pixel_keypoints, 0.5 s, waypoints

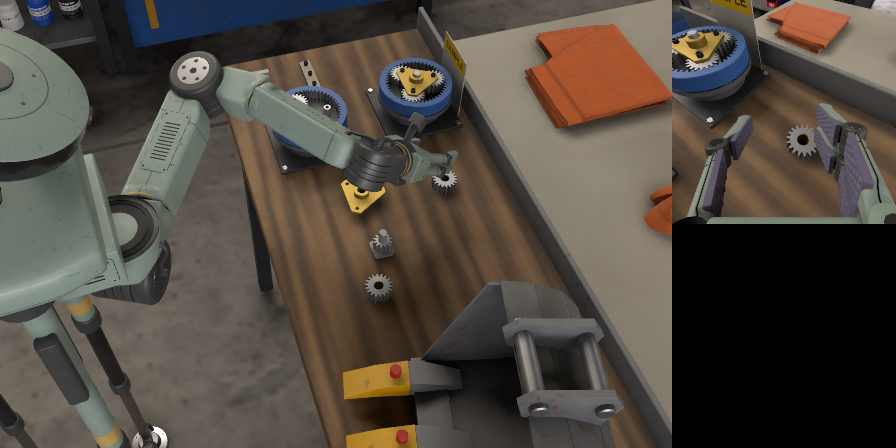R 179 -134 1490, 51 -16 85, 79 48 -38, 66. Base. Camera 1181, 0 -62 -79

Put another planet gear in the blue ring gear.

R580423507587398506625429506 B500500500
